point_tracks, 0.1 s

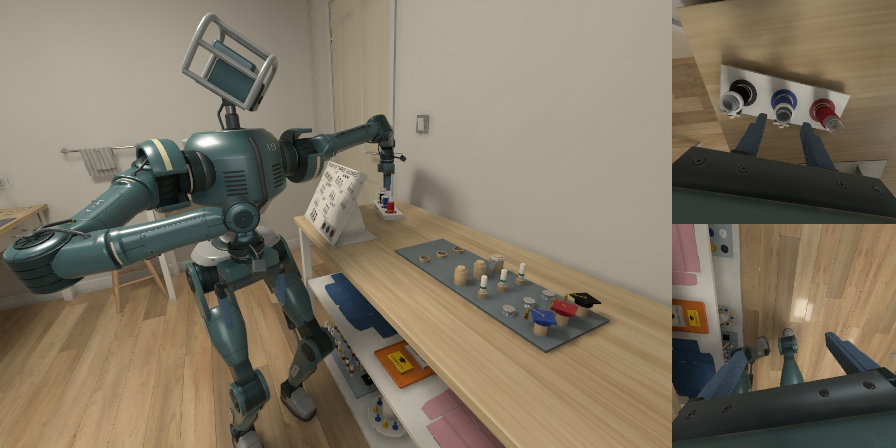R -166 177 632, 5 94 34, -73 27 -63, 110. L 251 -183 1492, 4 94 34, 7 34 -94, 47. Base. Camera 484, -5 -94 -34
0: (247.1, 255.8, 0.590)
1: (281.7, 294.6, 0.672)
2: (225.7, 322.1, 0.591)
10: (386.3, 161.5, 1.451)
11: (387.5, 187.5, 1.461)
12: (384.3, 184.5, 1.524)
base: (0.000, 0.000, 0.000)

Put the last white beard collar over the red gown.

10: (386.3, 161.5, 1.451)
11: (387.4, 187.6, 1.461)
12: (384.3, 184.5, 1.524)
base: (0.008, -0.003, 0.000)
